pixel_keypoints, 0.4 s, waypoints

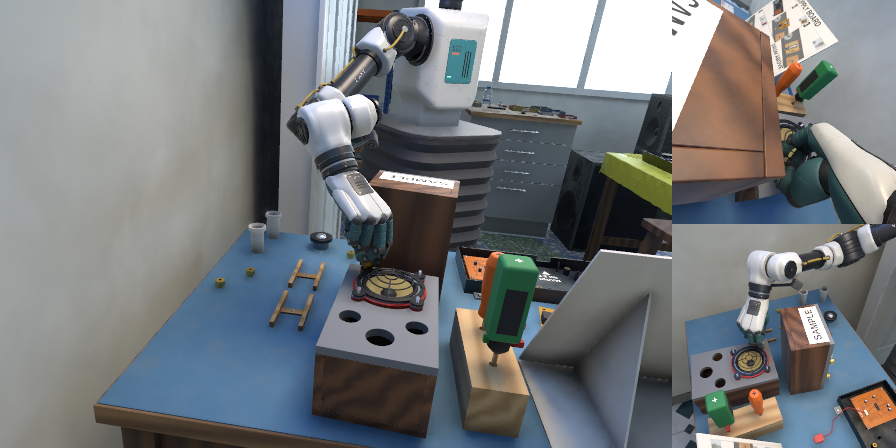R 46 52 747, -8 93 36, 69 31 -65, 0, tips 15 40 122, 26 62 125, 5 46 118, -10 40 61, -21 39 55. Base. Camera 456, 7 -93 -36

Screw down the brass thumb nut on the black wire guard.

R537440501529541503532549496t501504499i496491497m501518508r500501497l500501497 B500500500
